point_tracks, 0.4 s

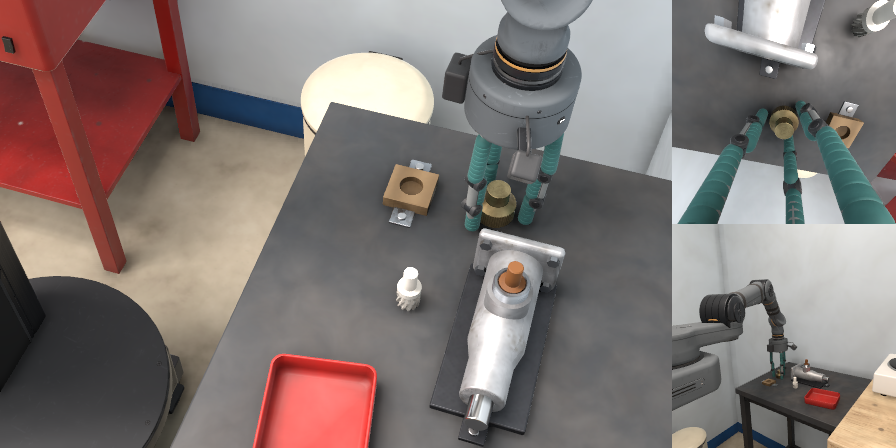R 172 -22 992, 0 61 79, -78 49 -38, 52. Camera 792, 0 -61 -80
0: (512.4, 124.7, 0.897)
1: (518.7, 186.1, 1.006)
2: (470.9, 218.5, 0.979)

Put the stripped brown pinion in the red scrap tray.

0: (515.3, 111.8, 0.881)
1: (521.6, 175.5, 0.990)
2: (473.1, 208.1, 0.963)
